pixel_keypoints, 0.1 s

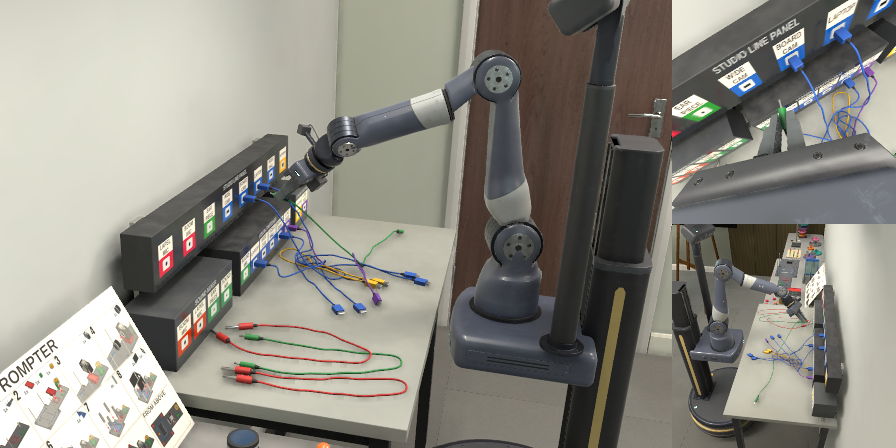R -123 -69 1726, -63 53 57, 50 -28 82, 10. Base. Camera 758, 3 -94 -34

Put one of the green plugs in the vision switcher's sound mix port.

R473434491438484487442480483 B500500500
